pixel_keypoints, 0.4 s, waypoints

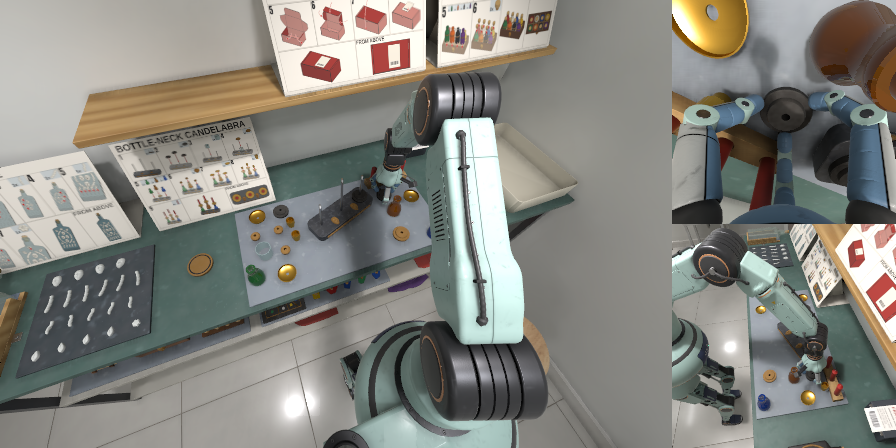R 186 -120 937, 1 50 87, -92 35 -19, 51, tips 0 -32 146, 32 18 146, -27 17 146. Base. Head -20 57. Camera 746, 0 -54 -84

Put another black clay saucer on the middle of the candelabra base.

R553413476553444476542450481t500513497i483490495m515491494
